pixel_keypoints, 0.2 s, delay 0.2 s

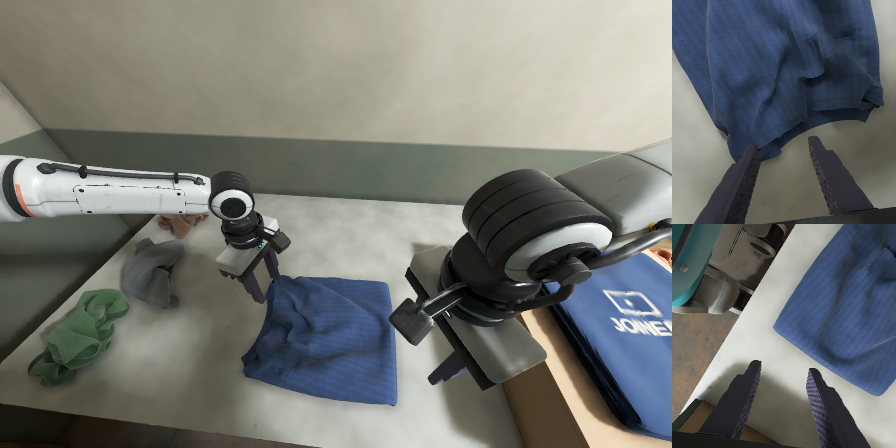R 132 190 332, 0 73 68, -33 -64 69, 51. L -162 145 525, 0 73 68, -35 64 -68, 55. Base. Head 0 43. Camera 1377, 0 -73 -68

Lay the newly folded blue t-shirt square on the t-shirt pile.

R617635500604730500575655500 L419542500421611500439572500 B500500395 E499500
